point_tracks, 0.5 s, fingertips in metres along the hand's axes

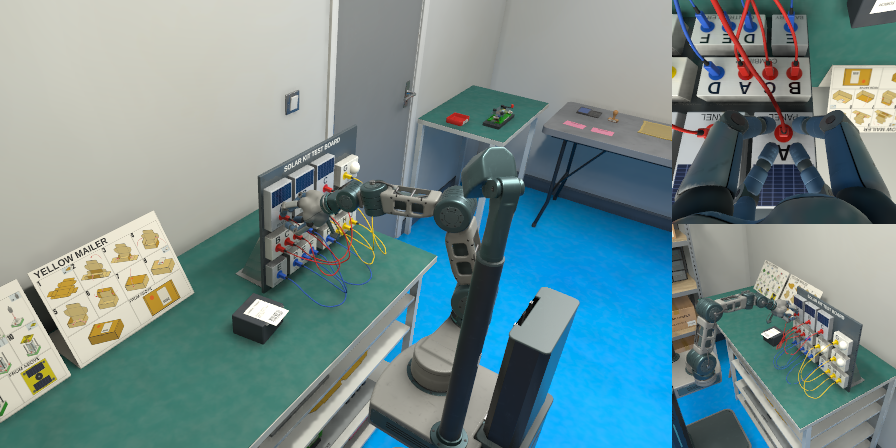R -138 -24 1733, -70 20 68, -70 -33 -63, 33, tips 0 -28 158, 28 0 158, 0 24 158, -24 0 158. Base. Camera 1214, 4 -84 -53
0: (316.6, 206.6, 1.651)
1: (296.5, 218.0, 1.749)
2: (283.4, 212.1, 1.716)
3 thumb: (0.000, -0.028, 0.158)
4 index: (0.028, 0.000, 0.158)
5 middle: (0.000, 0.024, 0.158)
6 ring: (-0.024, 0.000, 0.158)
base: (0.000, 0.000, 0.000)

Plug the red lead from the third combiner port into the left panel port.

0: (316.6, 206.6, 1.650)
1: (293.5, 216.6, 1.742)
2: (286.5, 213.4, 1.724)
3 thumb: (0.000, -0.012, 0.157)
4 index: (0.012, 0.000, 0.158)
5 middle: (0.000, 0.015, 0.158)
6 ring: (-0.016, 0.000, 0.158)
